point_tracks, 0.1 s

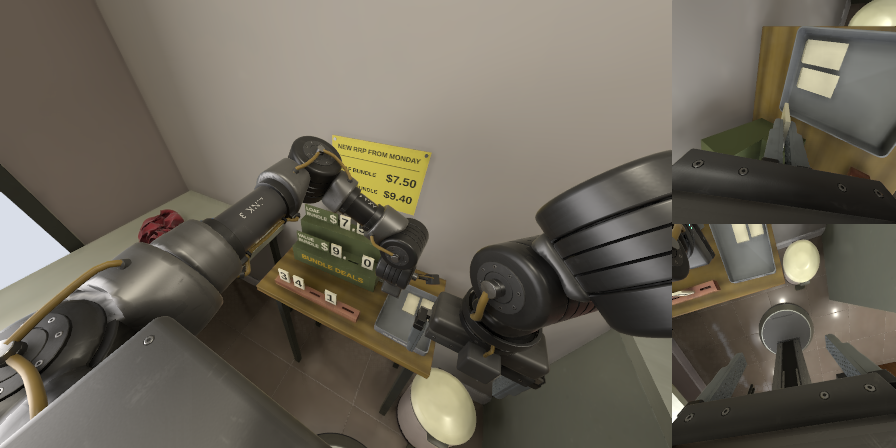R 174 206 332, 0 76 65, 87 32 -38, 110. L 189 168 683, 27 34 90, -42 88 -21, 5. Base. Camera 684, 0 -76 -65
0: (488.1, 324.4, 0.254)
1: (408.7, 339.6, 0.356)
2: (502.8, 388.8, 0.307)
10: (396.1, 272.6, 0.575)
11: (395.5, 282.0, 0.680)
12: (398.5, 274.3, 0.686)
base: (0.000, 0.000, 0.000)

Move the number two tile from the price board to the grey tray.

0: (487.8, 324.3, 0.254)
1: (408.5, 339.5, 0.356)
2: (502.5, 388.8, 0.307)
10: (399.4, 281.1, 0.585)
11: (399.4, 286.6, 0.693)
12: (402.5, 278.7, 0.697)
